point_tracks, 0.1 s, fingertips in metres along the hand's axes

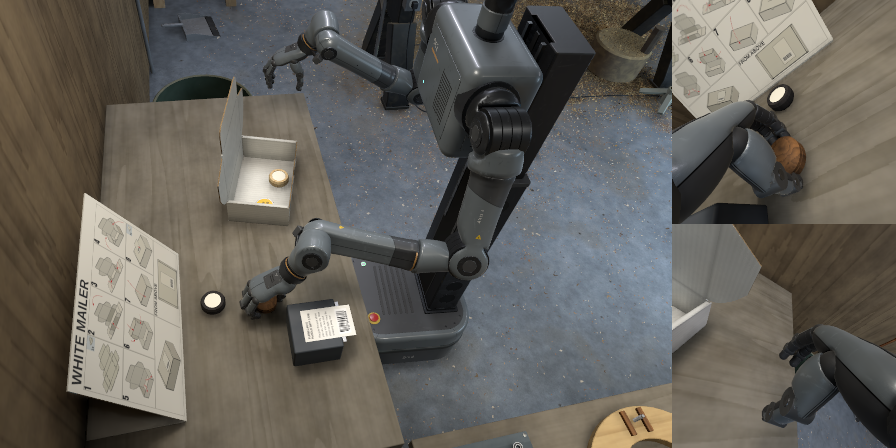R -154 -420 1519, -10 61 79, -99 -16 -1, 68, tips 17 4 123, 27 89 125, 6 89 124, -16 89 121. L -171 185 1216, -10 61 79, 94 -21 28, 49, tips 17 -12 124, 26 -78 124, 6 -78 125, -15 -73 121. Base. Camera 1105, 10 -61 -79
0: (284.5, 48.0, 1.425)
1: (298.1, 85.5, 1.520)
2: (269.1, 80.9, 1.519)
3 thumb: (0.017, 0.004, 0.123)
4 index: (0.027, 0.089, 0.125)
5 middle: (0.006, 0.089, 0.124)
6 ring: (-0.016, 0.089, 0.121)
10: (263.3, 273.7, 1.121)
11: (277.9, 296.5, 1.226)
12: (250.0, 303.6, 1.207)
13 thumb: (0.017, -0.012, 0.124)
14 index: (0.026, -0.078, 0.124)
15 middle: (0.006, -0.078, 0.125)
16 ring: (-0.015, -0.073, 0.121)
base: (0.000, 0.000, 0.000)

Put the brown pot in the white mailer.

0: (284.5, 48.0, 1.425)
1: (298.0, 85.5, 1.519)
2: (269.1, 81.0, 1.519)
3 thumb: (0.017, 0.005, 0.123)
4 index: (0.027, 0.088, 0.125)
5 middle: (0.006, 0.088, 0.124)
10: (263.3, 274.0, 1.122)
11: (274.7, 297.5, 1.224)
12: (253.4, 303.0, 1.209)
13 thumb: (0.018, -0.029, 0.122)
14 index: (0.025, -0.070, 0.123)
15 middle: (0.006, -0.076, 0.124)
